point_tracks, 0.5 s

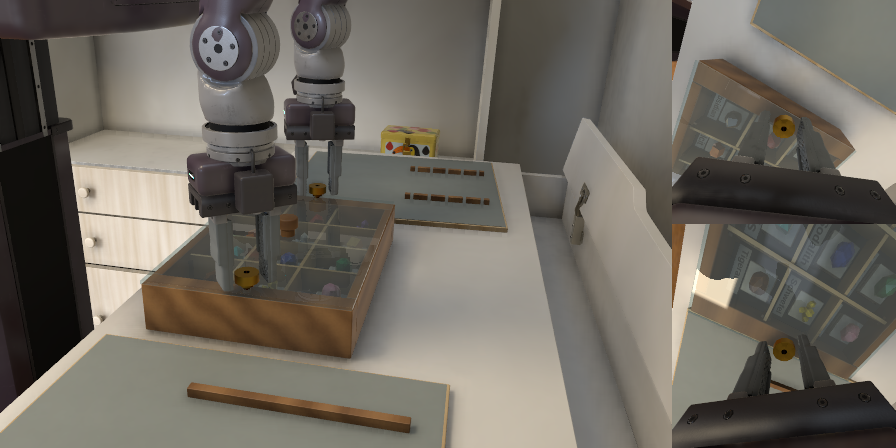R -92 48 634, -1 93 36, 90 -15 41, 35. L -27 -57 906, -3 93 37, 99 -3 15, 35. Base. Camera 361, 2 -93 -37
0: (240.3, 156.1, 0.590)
1: (219.2, 274.9, 0.622)
2: (270.9, 265.1, 0.645)
10: (318.3, 102.0, 0.861)
11: (335.3, 183.7, 0.910)
12: (297.9, 184.4, 0.901)
base: (0.000, 0.000, 0.000)

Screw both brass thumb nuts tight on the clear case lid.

0: (239.5, 156.7, 0.590)
1: (241.9, 282.6, 0.609)
2: (248.9, 258.8, 0.660)
10: (318.5, 101.6, 0.861)
11: (322.8, 178.6, 0.929)
12: (310.5, 189.4, 0.880)
